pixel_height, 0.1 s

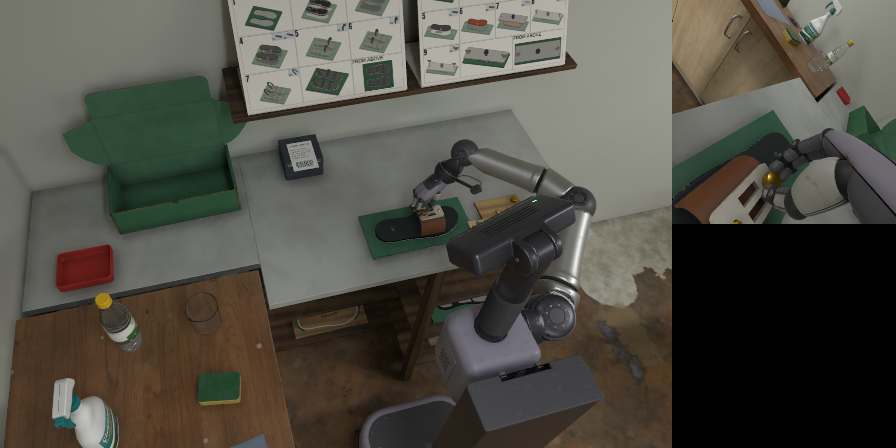R 266 1180 931, 2 100 1, -93 2 -38, 11, tips 12 28 104, 20 52 105, 6 51 105, -8 34 50. Base. Camera 1274, 1 80 60, 100 -2 0

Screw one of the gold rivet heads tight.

R423209095501567502489t502510497i499495499m500495498r500501498 B500500500
